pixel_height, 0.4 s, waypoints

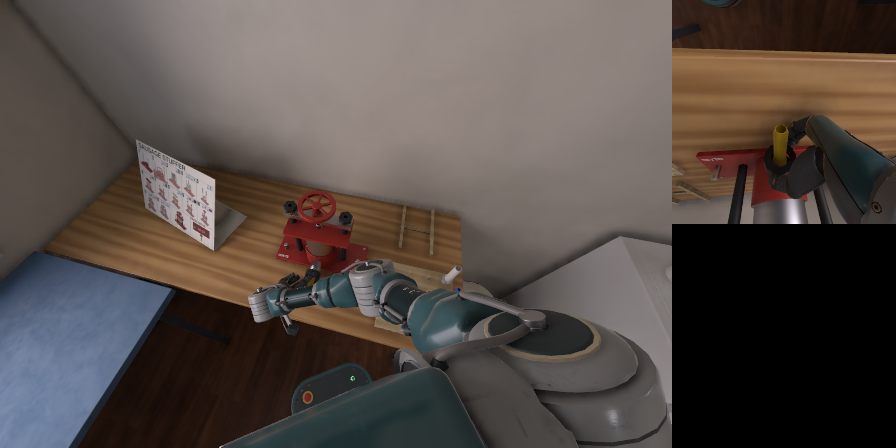R -87 796 315, 69 21 69, -37 92 9, 44, tips 15 17 124, 23 75 125, 6 76 125, -10 43 56, -22 42 51. Base. Camera 838, 0 83 56, 100 0 0

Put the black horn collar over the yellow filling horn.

R311275042502501499485t500529492i499485497m500486496r500500500l501499501 B500500500
